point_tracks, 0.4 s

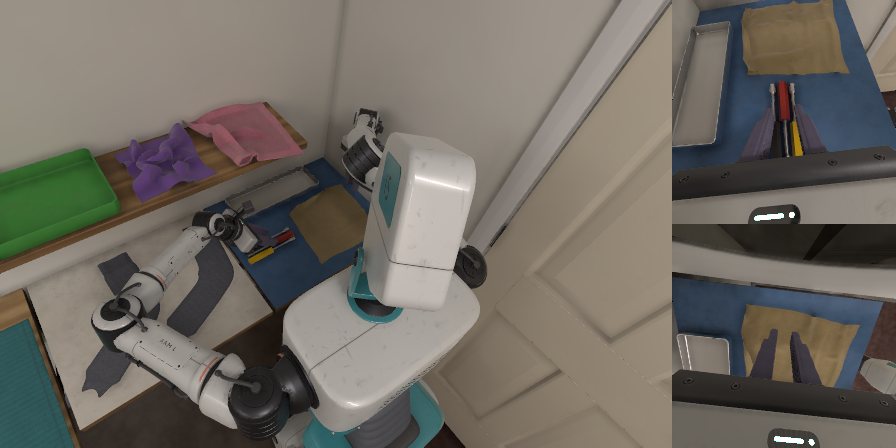R 55 -135 1312, -12 62 78, 59 68 -44, 21. L -203 40 1183, 41 15 90, 65 65 -41, 34. Base. Camera 1020, 12 -62 -77
0: (357.4, 156.1, 1.219)
1: (347.7, 179.1, 1.321)
2: (355.1, 186.8, 1.303)
10: (243.3, 230.9, 1.075)
11: (273.1, 242.2, 1.172)
12: (262.9, 230.4, 1.194)
base: (0.000, 0.000, 0.000)

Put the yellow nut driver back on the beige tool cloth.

0: (357.5, 156.2, 1.219)
1: (347.9, 179.3, 1.321)
2: (355.3, 187.0, 1.303)
10: (243.0, 231.4, 1.074)
11: (273.1, 243.1, 1.170)
12: (262.9, 231.4, 1.193)
